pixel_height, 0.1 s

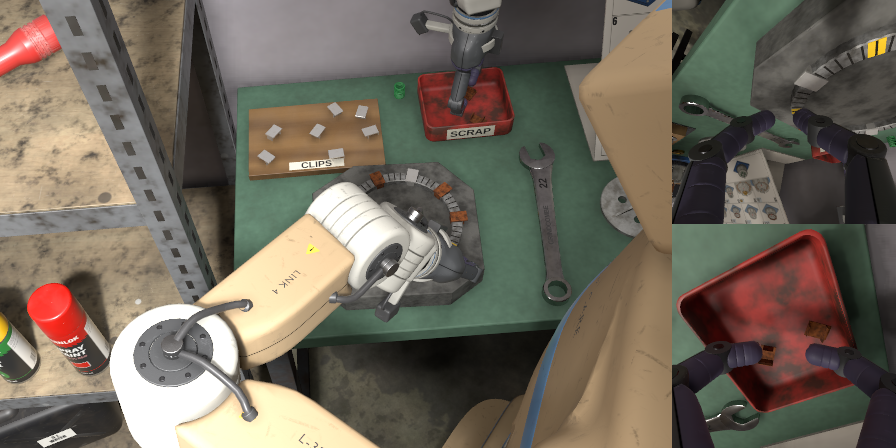R 144 862 792, 1 100 0, 39 0 92, 32, tips 0 -24 130, 0 24 131. L 93 825 493, 33 83 45, -80 0 60, 14, tips 0 16 146, 0 -15 147. Base. Camera 896, -5 83 55, 100 6 0

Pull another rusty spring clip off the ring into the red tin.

R465095034500500500499t500500500i500499500 L449255071500500500501i500500500 B500500500
